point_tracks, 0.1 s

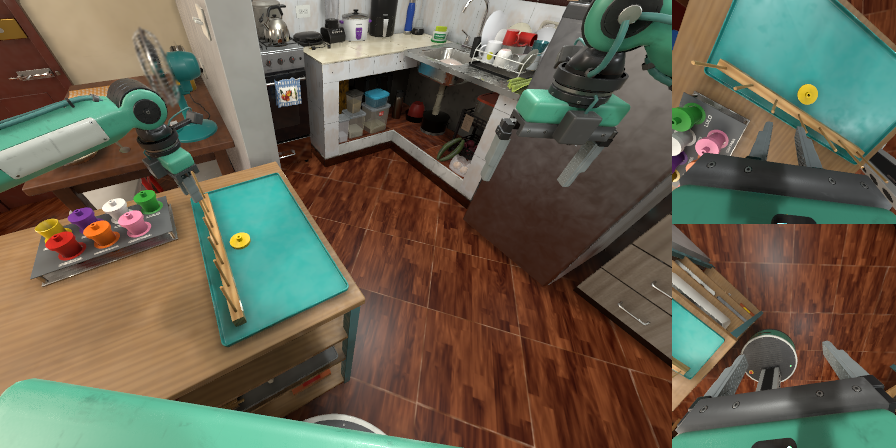R 306 -79 425, 0 69 72, 99 9 -9, 110. L -339 -73 621, 3 65 76, 77 47 -43, 33. Base. Camera 578, 0 -69 -72
0: (574.6, 95.9, 0.338)
1: (483.6, 170.5, 0.431)
2: (569.2, 176.6, 0.419)
10: (163.7, 147.5, 0.530)
11: (196.7, 196.6, 0.610)
12: (184.5, 187.2, 0.632)
base: (0.000, 0.000, 0.000)

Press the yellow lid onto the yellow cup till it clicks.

0: (574.6, 95.7, 0.338)
1: (483.5, 170.3, 0.431)
2: (569.2, 176.5, 0.419)
10: (189.2, 158.4, 0.545)
11: (218.3, 205.1, 0.624)
12: (206.9, 195.2, 0.649)
